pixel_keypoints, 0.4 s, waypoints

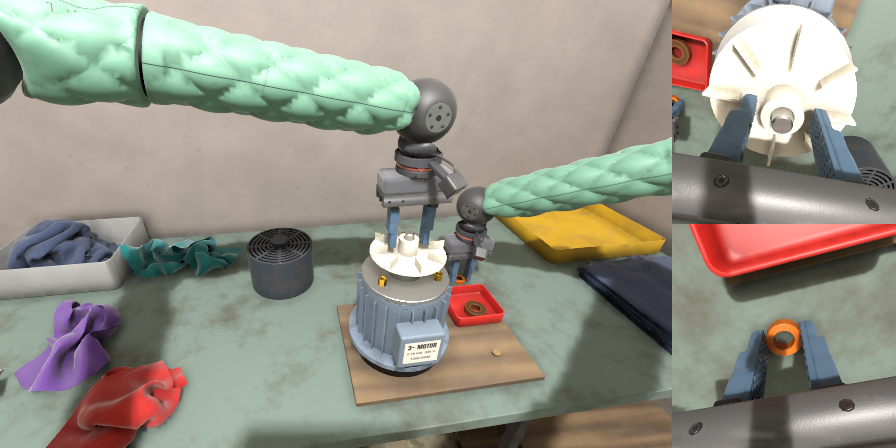R 322 137 853, 0 86 50, -99 7 -12, 29. L 124 23 561, 1 86 50, -99 8 -12, 46. Camera 566, 0 -86 -50

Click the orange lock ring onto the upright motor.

R632516497626574495619575499 L580413493553516493590511493
